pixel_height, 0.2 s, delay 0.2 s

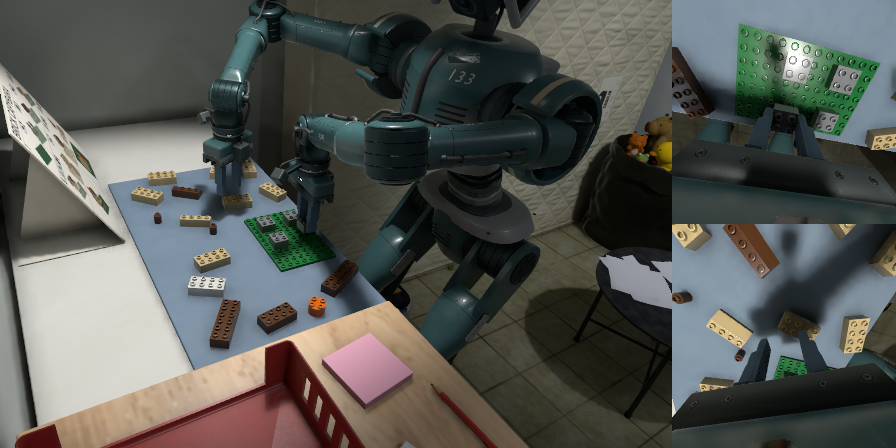R -177 585 1002, 0 100 1, 50 -1 87, 40. L 3 599 906, -1 100 -1, -51 0 86, 30. Base. Camera 659, 6 55 83, 99 -11 0

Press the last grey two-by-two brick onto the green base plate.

R228185074 L306223053500500500470
